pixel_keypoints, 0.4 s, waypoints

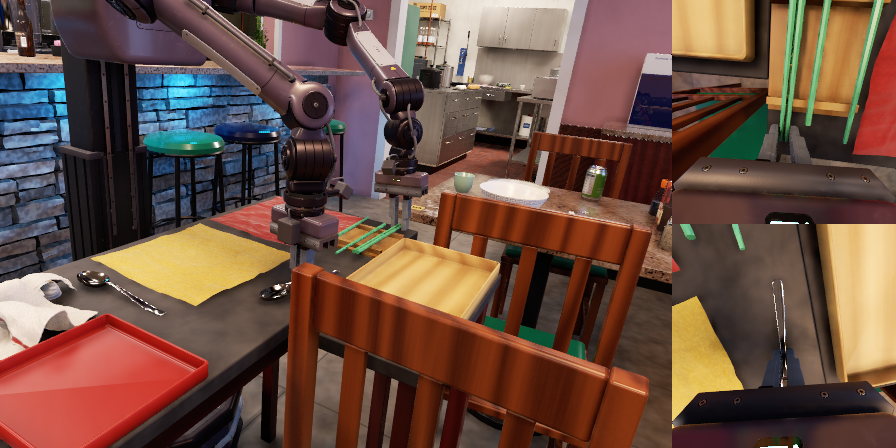R -59 93 822, -7 94 33, 76 27 -59, 7. L 145 0 1112, 0 96 29, -86 -14 49, 15. Base. Camera 379, 8 -94 -33

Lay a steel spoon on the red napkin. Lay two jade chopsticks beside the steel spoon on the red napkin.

R468479499460577498469583501 L564419499557496498568498501 B500500500
